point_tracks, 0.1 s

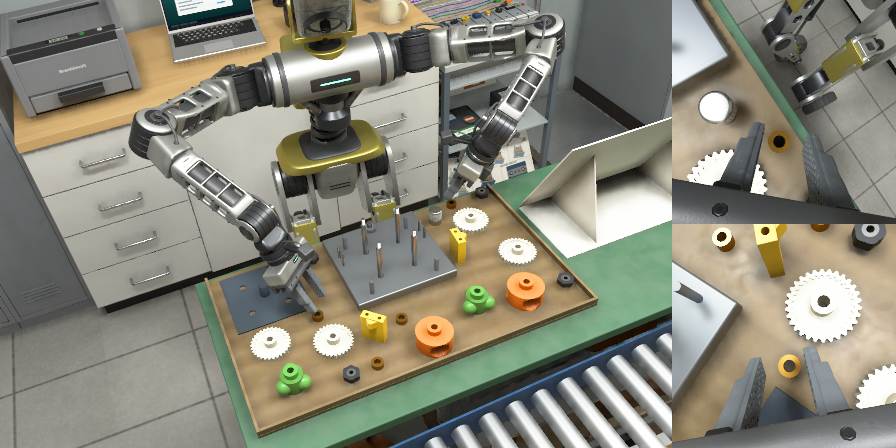R -42 152 1347, 51 75 42, -40 64 -66, 35. L 274 -85 1569, -35 56 75, 40 -63 66, 35. Base. Camera 1065, -9 -74 -66
0: (282.0, 255.1, 1.296)
1: (319.9, 288.7, 1.365)
2: (308.4, 308.3, 1.328)
10: (477.0, 154.3, 1.479)
11: (454.5, 180.1, 1.587)
12: (447.8, 194.1, 1.551)
base: (0.000, 0.000, 0.000)

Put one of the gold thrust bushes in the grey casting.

0: (282.6, 258.4, 1.302)
1: (320.3, 291.7, 1.371)
2: (309.0, 311.3, 1.334)
10: (477.0, 154.3, 1.479)
11: (454.5, 180.0, 1.587)
12: (447.8, 194.1, 1.550)
